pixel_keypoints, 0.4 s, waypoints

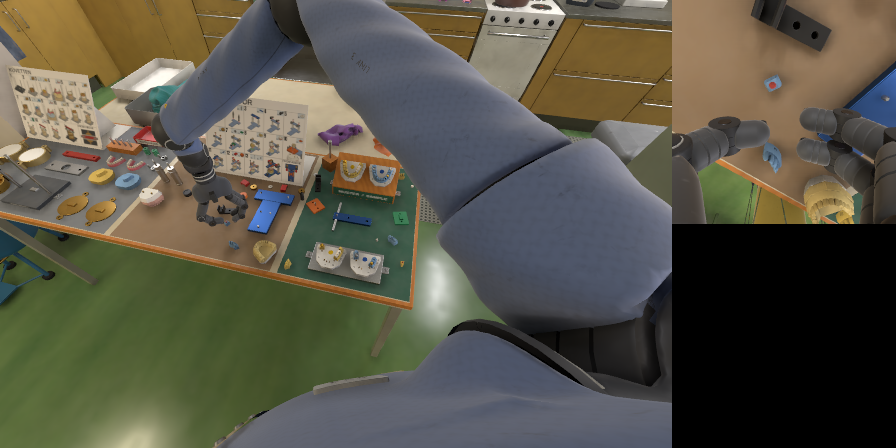R -365 -14 918, 7 67 74, 91 -35 23, 24, tips 0 -24 158, 15 23 160, -15 23 160. Base. Head -20 52. Camera 772, 0 -61 -79

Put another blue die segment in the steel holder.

R379464555385505549400496553t500500500i500501500m500500500 B500500500
